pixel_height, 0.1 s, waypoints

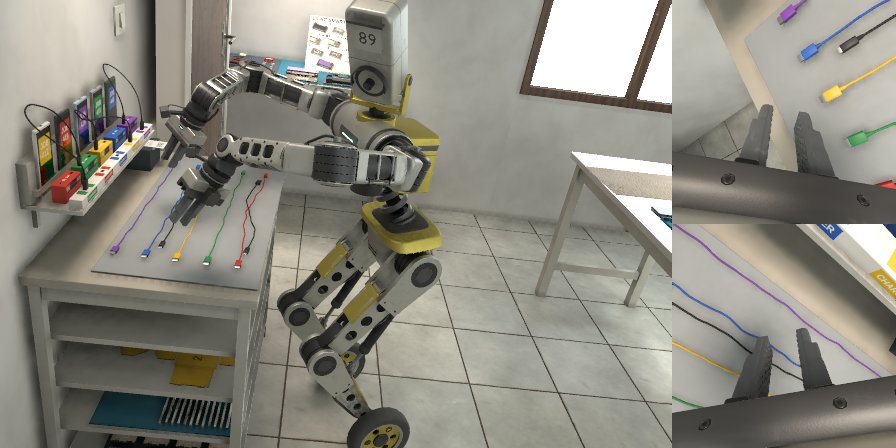R -379 630 1533, -45 89 -1, -68 -33 65, 25. L -281 654 1240, -53 84 -12, 60 48 64, 23. Base. Camera 792, 6 45 89, 99 -13 0

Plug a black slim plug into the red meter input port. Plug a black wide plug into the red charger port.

R176157152511490489500 L177217128490510491500 B500500500
